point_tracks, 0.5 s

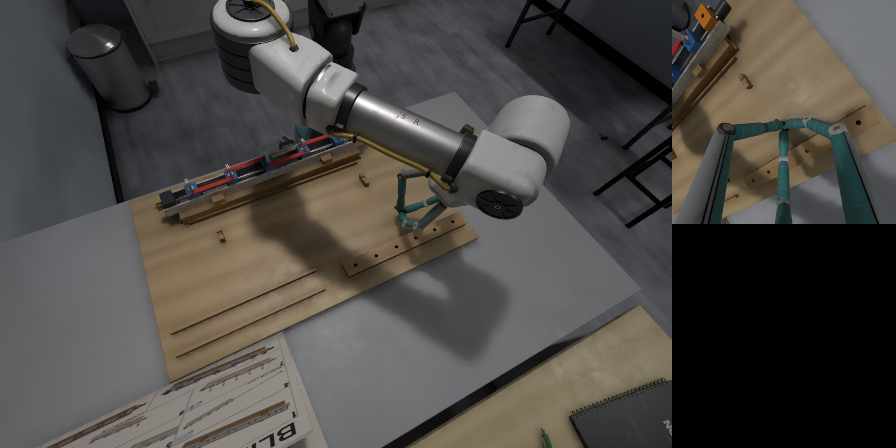R 135 -28 659, -30 25 92, 68 73 2, 6, tips 0 -8 198, 8 4 199, -9 4 199. Base. Camera 607, 3 -49 -87
0: (438.8, 188.3, 0.548)
1: (399.0, 204.3, 0.659)
2: (407.7, 213.8, 0.659)
3: (0.000, -0.008, 0.198)
4: (0.008, 0.004, 0.199)
5: (-0.009, 0.004, 0.199)
base: (0.000, 0.000, 0.000)

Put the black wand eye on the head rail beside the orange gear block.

0: (421.2, 178.1, 0.547)
1: (395.0, 190.2, 0.665)
2: (396.4, 200.0, 0.663)
3: (0.000, -0.003, 0.196)
4: (-0.001, 0.000, 0.195)
5: (0.000, 0.000, 0.195)
